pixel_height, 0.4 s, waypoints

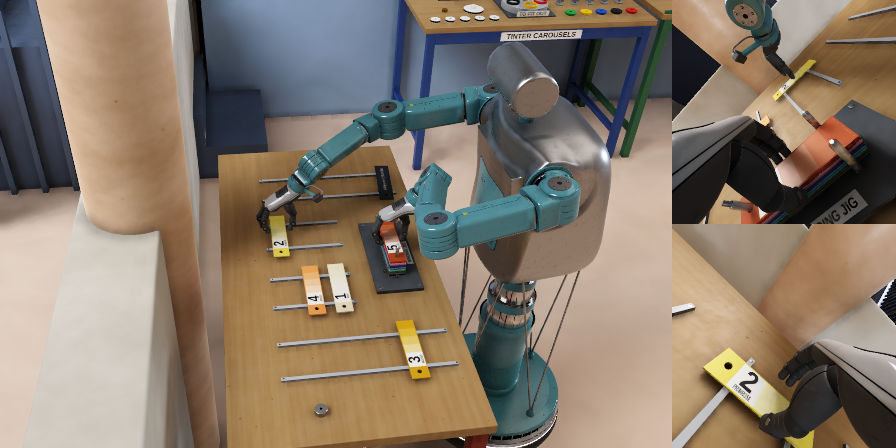R -134 1292 1655, 0 100 0, -99 0 -15, 51, tips 15 14 124, 21 80 125, 4 80 126. L 184 1265 1582, 0 100 -2, 99 0 17, 44, tips 15 -16 125, 21 -74 126, 4 -75 125. Base. Camera 1333, 2 61 79, 100 -2 0

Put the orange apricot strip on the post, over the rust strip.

R278226042500500500501t500500500i500500500m500500500 L389237069500500500508t500503500i500495500m500495500
